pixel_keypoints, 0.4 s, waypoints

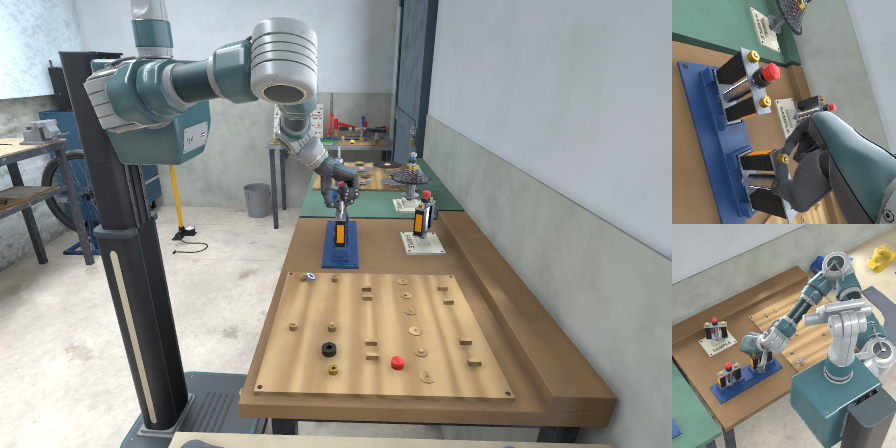R 19 -37 963, 17 98 9, 84 -20 51, 3, tips 17 33 107, 19 58 108, 6 43 74, -10 40 66, -21 39 60. Base. Camera 440, 1 -92 -38

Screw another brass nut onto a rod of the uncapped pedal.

R511406503502476509507477491t502513493i502490494m500500495r500500495l501500497 B500500500
